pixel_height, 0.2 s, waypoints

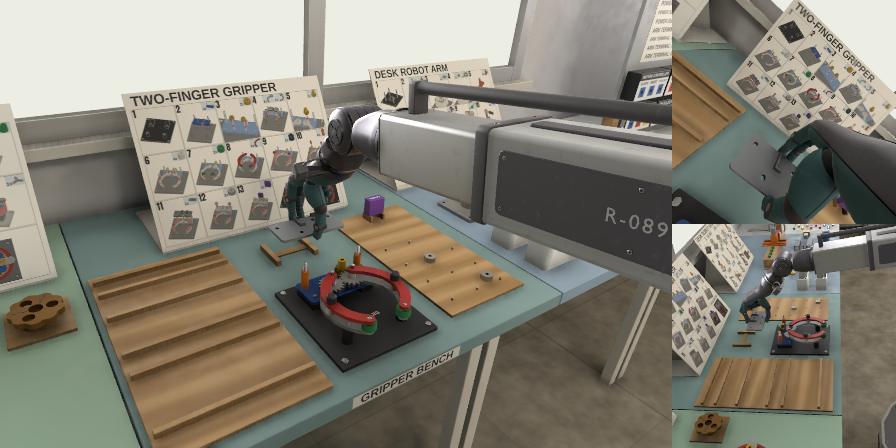R -34 424 782, -1 100 0, -56 -1 83, 53, tips 15 12 122, 24 79 123, 6 80 123, -8 28 69, -16 30 59. Base. Camera 510, 2 48 88, 100 -5 0

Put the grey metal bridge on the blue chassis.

R318227097499500500486t500505499i499496500m500497499r500500497l500501500 B500500500
